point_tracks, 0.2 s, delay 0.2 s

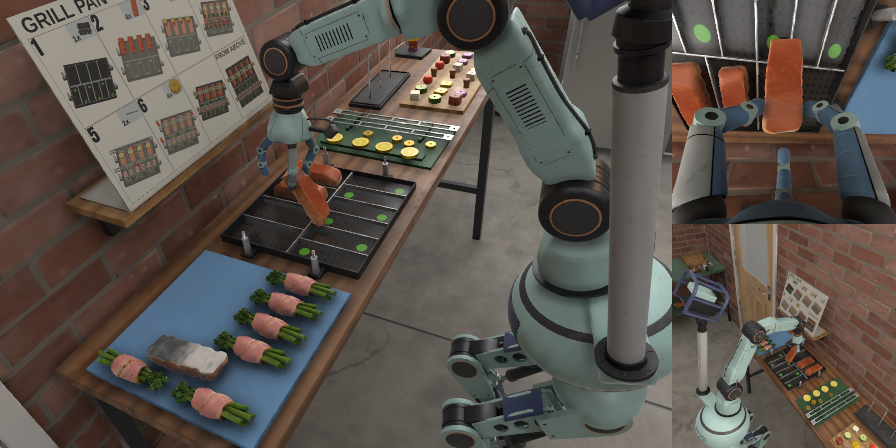R -93 -104 1060, 0 81 58, -77 37 -52, 67, tips 0 -31 146, 23 19 151, -55 32 146. Base. Camera 692, -10 -78 -62
0: (288.4, 121.5, 0.990)
1: (307.7, 167.7, 1.082)
2: (274.6, 180.8, 1.038)
3: (0.000, -0.031, 0.146)
4: (0.023, 0.019, 0.151)
5: (-0.055, 0.032, 0.146)
base: (0.000, 0.000, 0.000)

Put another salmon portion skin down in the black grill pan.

0: (279.9, 131.8, 1.019)
1: (286.4, 174.8, 1.117)
2: (259.3, 182.9, 1.075)
3: (0.000, -0.023, 0.144)
4: (0.014, 0.007, 0.147)
